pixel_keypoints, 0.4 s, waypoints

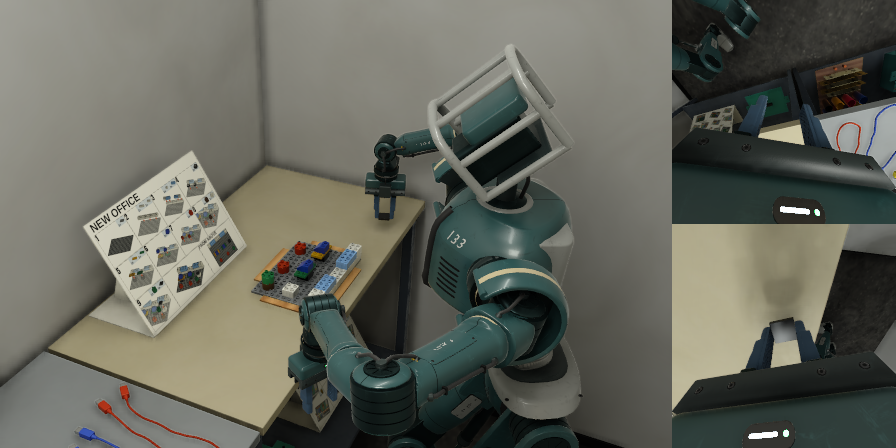R 139 -30 2068, 0 85 53, 99 6 -9, 31. L -30 331 1361, -1 85 52, -81 30 -51, 46. Base. Camera 1103, 1 -85 -52

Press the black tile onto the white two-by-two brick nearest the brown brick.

R520433438515492437522490442 L483688500 B500500500
